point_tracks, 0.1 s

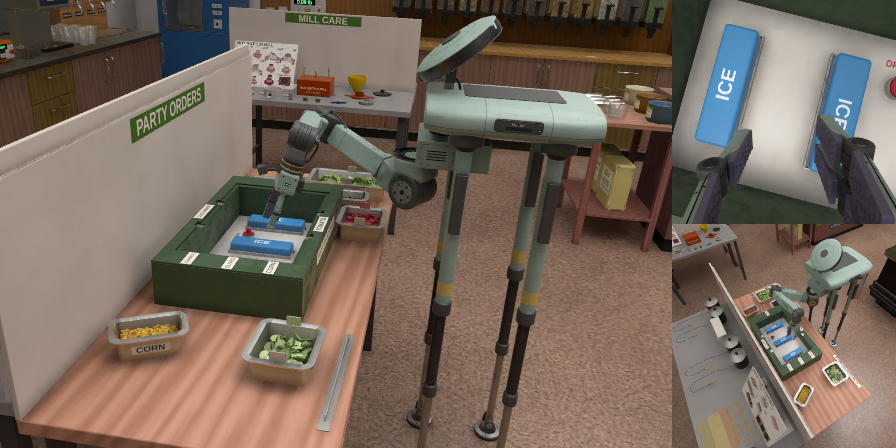R -175 -16 1694, -36 87 35, -9 -40 91, 53. Base. Camera 829, 5 -92 -40
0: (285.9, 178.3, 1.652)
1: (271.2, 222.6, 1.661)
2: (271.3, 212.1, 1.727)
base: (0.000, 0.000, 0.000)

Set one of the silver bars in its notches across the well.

0: (292.0, 180.7, 1.605)
1: (278.0, 224.8, 1.622)
2: (275.6, 218.1, 1.661)
